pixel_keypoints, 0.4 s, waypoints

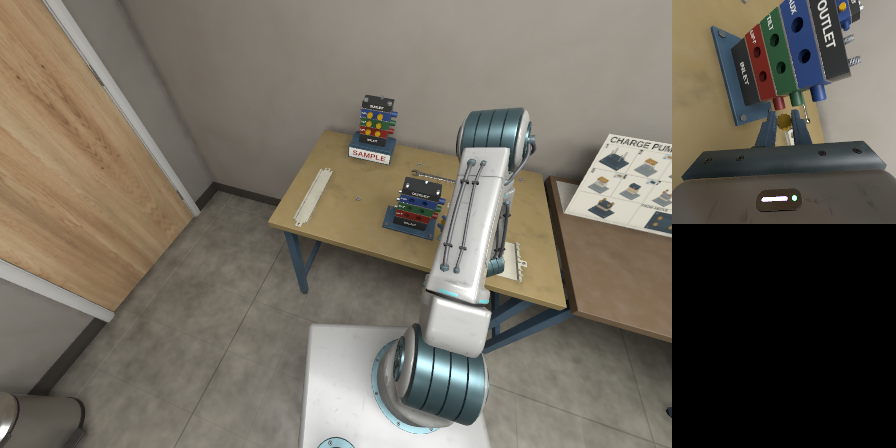R 358 -5 866, -11 -47 88, 31 -85 -42, 21. Base. Camera 808, 0 -59 -80

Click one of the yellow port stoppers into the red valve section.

R601534527580507513581499520 B500500500
